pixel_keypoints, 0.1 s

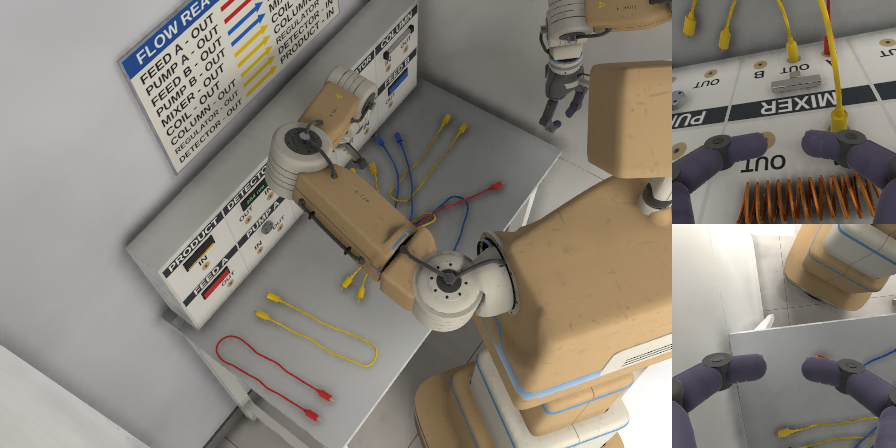R 463 -208 1414, 22 61 76, -73 62 -29, 22, tips 0 -20 130, 0 19 130. L -25 -150 1463, -20 20 96, -72 63 -29, 22, tips 0 20 130, 0 -18 130. Base. Camera 1390, -9 -50 -86

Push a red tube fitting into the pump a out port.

R726279500732337501717357499t500500500i500501500 L517351501497383504516368502t500500500i500499500 B500500500
